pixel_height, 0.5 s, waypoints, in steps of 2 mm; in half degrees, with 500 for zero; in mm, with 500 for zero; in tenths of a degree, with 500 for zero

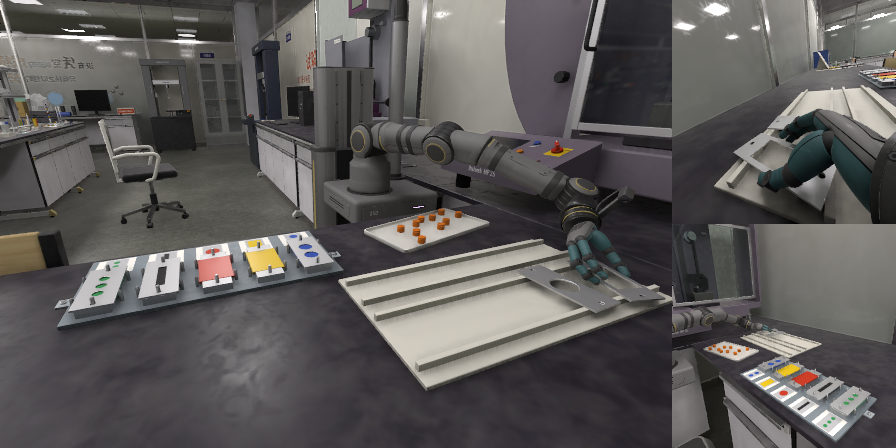R 459 286 520, 24 55 -80, -92 -12 -36, 54, tips 13 5 105, 18 71 105, 3 73 106. Base. Camera 1112, 0 35 94, 100 1 0

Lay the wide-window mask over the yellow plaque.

R610273413500500500479t500513500i500494500m500497499 B500500500
